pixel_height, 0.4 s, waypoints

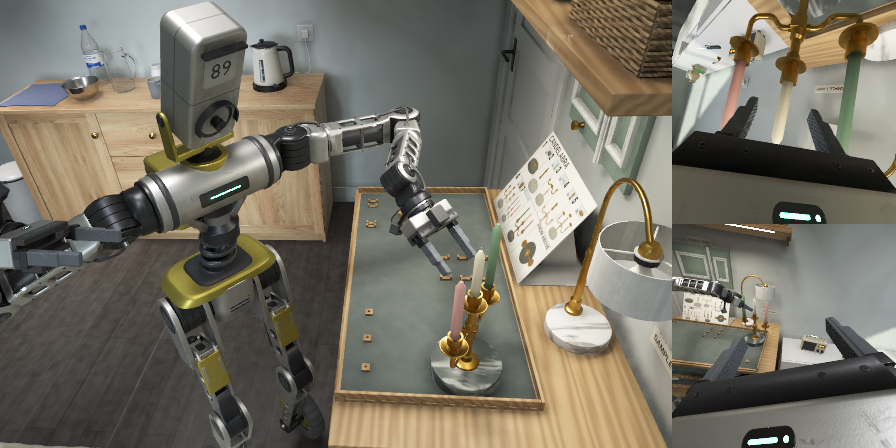R -401 462 619, 100 7 -7, -4 -36 -93, 110. L 209 672 795, 52 57 -64, 77 1 63, 70. Base. Camera 983, -3 58 81, 100 6 0

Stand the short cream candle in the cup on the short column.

R094246521 L428242323523500519500
